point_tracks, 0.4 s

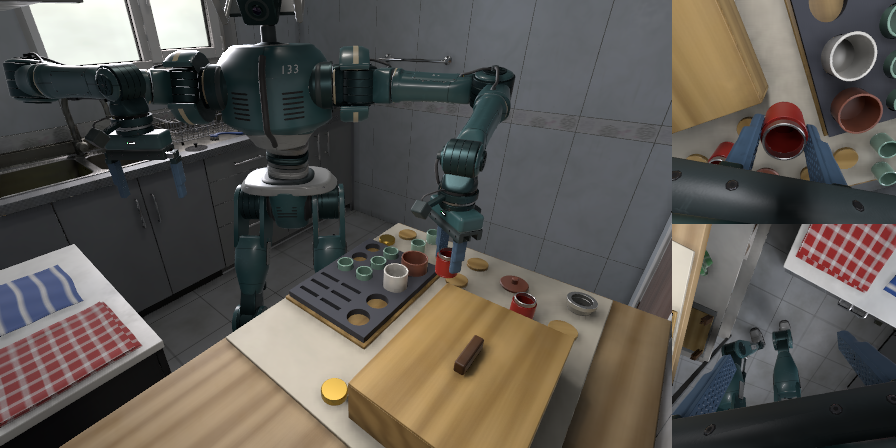R -374 -67 740, 2 88 48, -100 0 5, 110. L 223 70 719, 3 88 48, -26 -46 85, 42. Base. Camera 534, -3 -88 -48
0: (135.0, 131.5, 0.683)
1: (182.9, 190.1, 0.737)
2: (121.2, 190.1, 0.744)
10: (455.2, 203.9, 0.661)
11: (439.2, 250.2, 0.745)
12: (455.7, 267.2, 0.692)
base: (0.000, 0.000, 0.000)

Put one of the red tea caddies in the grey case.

0: (134.8, 131.7, 0.682)
1: (182.8, 190.2, 0.737)
2: (121.0, 190.3, 0.744)
10: (407.4, 200.5, 0.648)
11: (401.5, 248.6, 0.730)
12: (405.1, 264.8, 0.680)
